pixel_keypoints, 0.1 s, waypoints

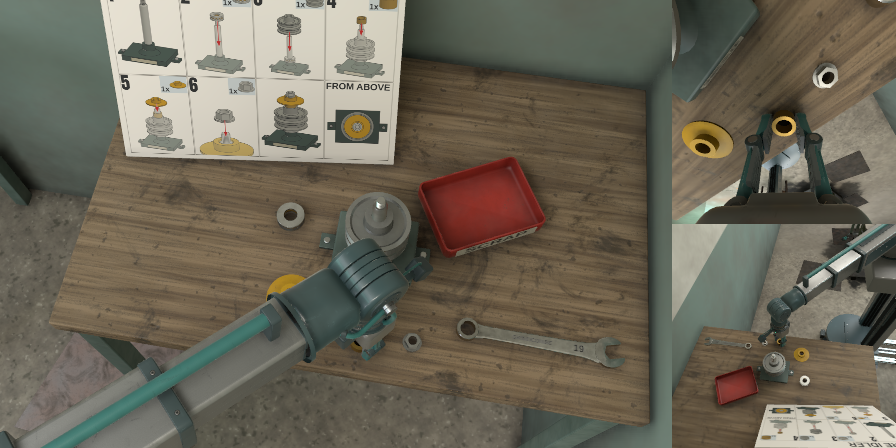R 34 159 1017, 0 43 90, 65 69 -32, 29. Base. Camera 1008, 0 -42 -91

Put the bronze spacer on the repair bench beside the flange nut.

R526628501507642504540697497 B499500500
